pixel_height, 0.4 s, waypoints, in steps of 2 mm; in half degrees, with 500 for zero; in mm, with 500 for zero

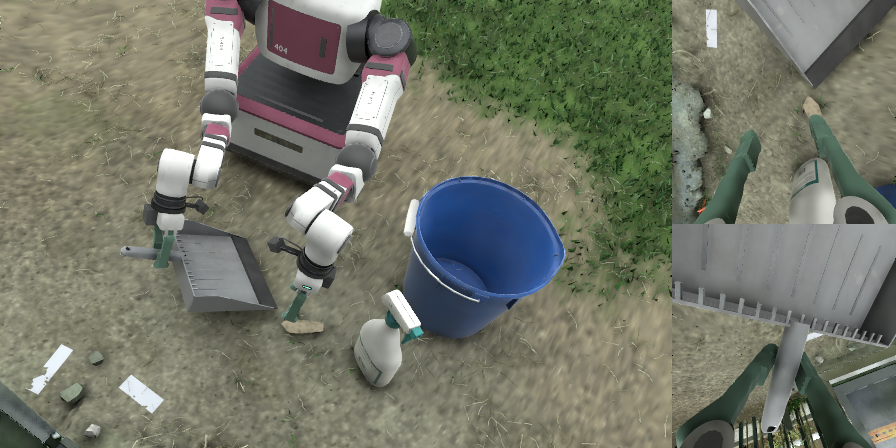R -247 992 599, -17 85 -50, 46 -38 -80, 18. L 45 955 499, -23 97 -13, 17 17 97, 61. Camera 1154, 11 80 59, 99 -13 0

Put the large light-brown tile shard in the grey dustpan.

R166256043524540481482 L303309061512475511500
